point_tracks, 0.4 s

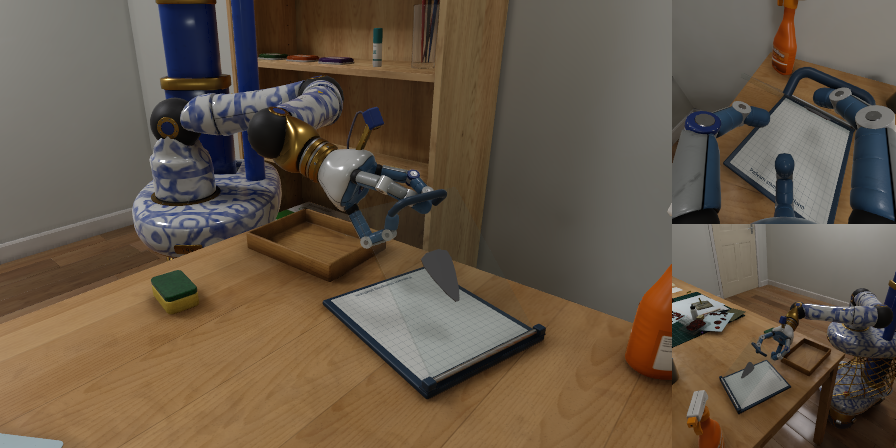R 108 -7 630, 80 51 -31, -59 61 -54, 44, tips 0 -24 136, 44 16 147, -16 10 109. Camera 362, -1 -92 -39
0: (343.5, 174.4, 0.666)
1: (429.0, 203.7, 0.647)
2: (405.0, 232.8, 0.612)
3: (0.000, -0.024, 0.136)
4: (0.044, 0.016, 0.147)
5: (-0.016, 0.010, 0.109)

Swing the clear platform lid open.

0: (374.8, 151.4, 0.640)
1: (452.8, 203.1, 0.606)
2: (417.2, 223.5, 0.577)
4: (0.033, 0.031, 0.146)
